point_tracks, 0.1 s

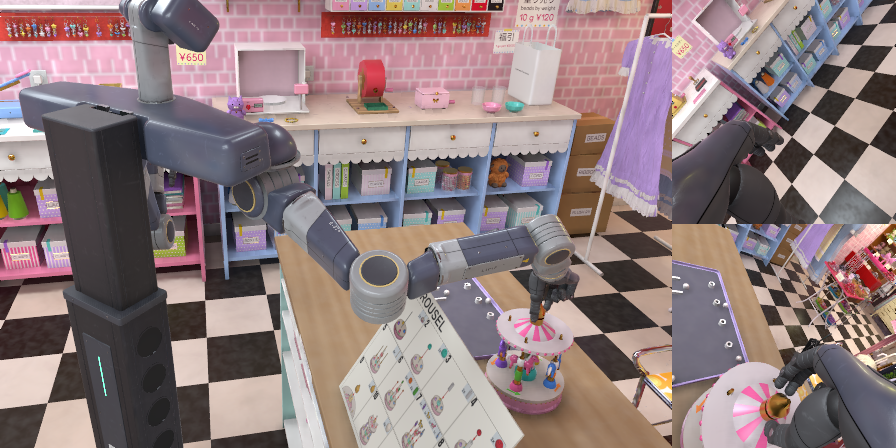R 401 168 1163, -3 89 45, 58 -35 74, 36, tips 15 21 125, 24 72 125, 6 72 126, -10 40 66, -21 39 59. L -453 -141 1700, -3 90 44, -16 43 -89, 96, tips 15 12 123, 21 -106 124, 4 -106 125, -13 -107 122, -28 -104 102. Base. Camera 858, 3 -90 -44
0: (549.1, 255.3, 1.109)
1: (533.0, 314.5, 1.142)
2: (542.1, 301.6, 1.183)
3: (0.015, 0.021, 0.125)
4: (0.024, 0.072, 0.125)
5: (0.006, 0.072, 0.126)
6: (-0.010, 0.040, 0.066)
7: (-0.021, 0.039, 0.059)
10: (174.6, 134.4, 1.647)
11: (170.3, 181.7, 1.648)
12: (186.1, 167.4, 1.751)
13: (0.015, 0.012, 0.123)
14: (0.021, -0.106, 0.124)
15: (0.004, -0.106, 0.125)
16: (-0.013, -0.107, 0.122)
17: (-0.028, -0.104, 0.102)
base: (0.000, 0.000, 0.000)

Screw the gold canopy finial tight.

0: (549.3, 255.4, 1.110)
1: (533.7, 313.9, 1.145)
2: (541.8, 302.5, 1.181)
3: (0.015, 0.026, 0.125)
4: (0.024, 0.068, 0.125)
5: (0.006, 0.067, 0.126)
10: (174.7, 134.3, 1.647)
11: (170.5, 181.7, 1.648)
12: (186.2, 167.4, 1.751)
